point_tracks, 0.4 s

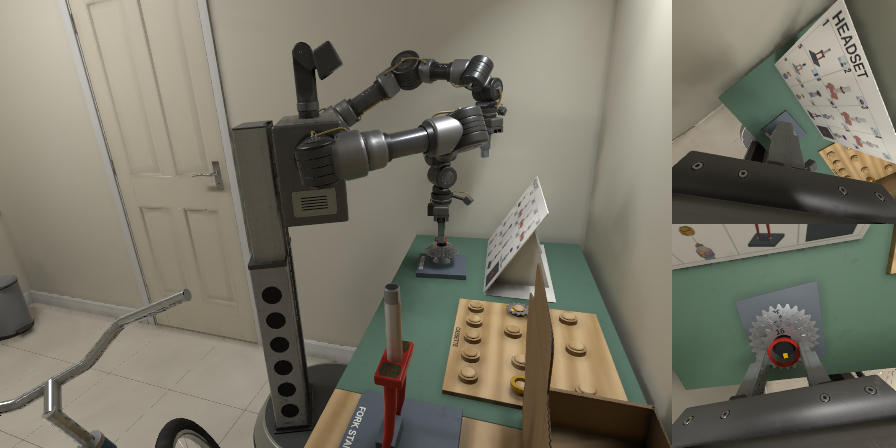R 355 42 1323, 9 94 34, -28 35 -89, 42. L 509 -240 1345, 9 94 33, 34 28 -90, 0. Base. Camera 1390, -8 -94 -33
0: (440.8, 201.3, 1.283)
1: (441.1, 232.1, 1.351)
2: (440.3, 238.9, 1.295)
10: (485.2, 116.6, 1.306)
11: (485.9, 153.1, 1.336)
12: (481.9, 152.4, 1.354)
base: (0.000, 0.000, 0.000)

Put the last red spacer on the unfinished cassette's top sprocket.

0: (441.1, 204.4, 1.285)
1: (441.1, 235.6, 1.349)
2: (440.4, 241.3, 1.303)
10: (485.3, 116.6, 1.305)
11: (486.0, 153.2, 1.336)
12: (482.0, 152.4, 1.354)
